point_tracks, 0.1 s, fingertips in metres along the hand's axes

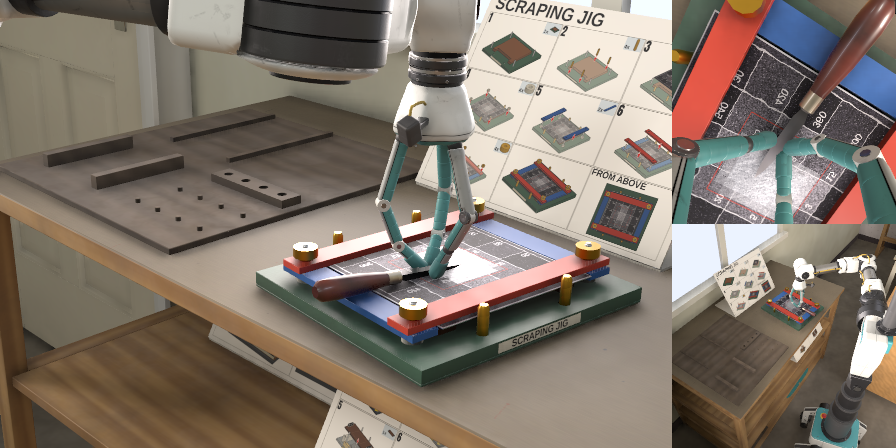R 99 44 1166, -2 94 35, -60 -29 75, 6, tips 0 -14 199, 2 5 198, -8 4 199. Base. Camera 508, 0 -93 -36
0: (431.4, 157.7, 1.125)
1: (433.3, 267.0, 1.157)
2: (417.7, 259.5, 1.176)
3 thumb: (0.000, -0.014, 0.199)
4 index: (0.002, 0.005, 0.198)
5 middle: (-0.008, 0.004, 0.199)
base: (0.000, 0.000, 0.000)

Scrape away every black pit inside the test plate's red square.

0: (406.1, 152.5, 1.154)
1: (409.0, 258.5, 1.188)
2: (394.3, 254.2, 1.200)
3 thumb: (0.000, -0.006, 0.198)
4 index: (-0.003, -0.001, 0.196)
5 middle: (-0.002, 0.002, 0.197)
base: (0.000, 0.000, -0.001)
